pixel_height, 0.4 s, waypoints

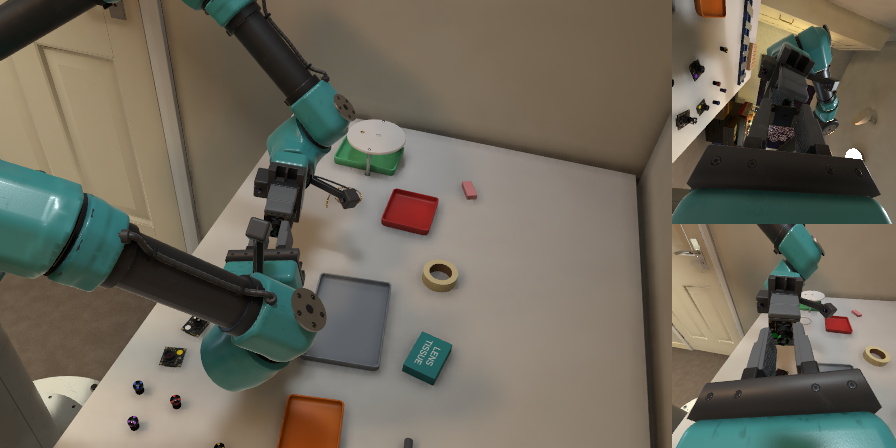R -69 586 613, 10 0 100, 98 -16 -10, 24. L -66 590 653, -10 0 -99, 10 -100 -1, 31. Camera 765, 2 67 74, 100 -3 0

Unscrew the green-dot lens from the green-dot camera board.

R274235179510500598500 L280218176489500402469
